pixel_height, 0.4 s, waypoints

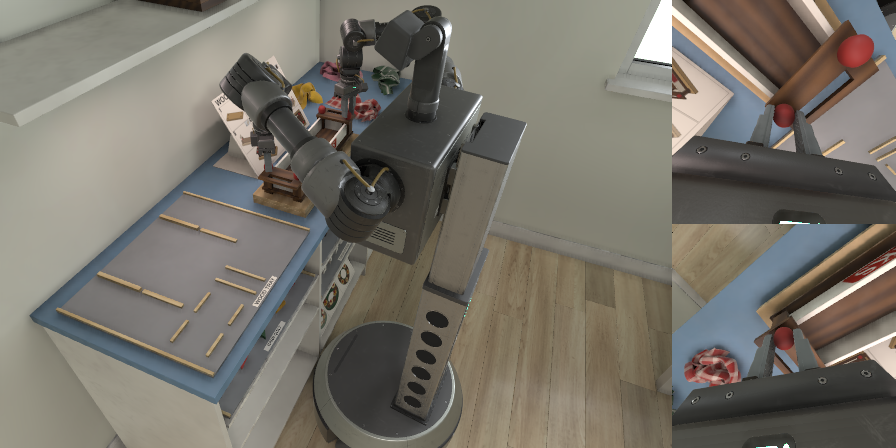R 69 806 1512, 0 100 0, -69 0 -72, 27. L -188 810 1169, 0 100 0, 14 0 -99, 28. Base. Camera 948, 2 67 74, 100 -3 0

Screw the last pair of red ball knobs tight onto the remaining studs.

R347112142500501500517 L267164138500501500516 B500500500
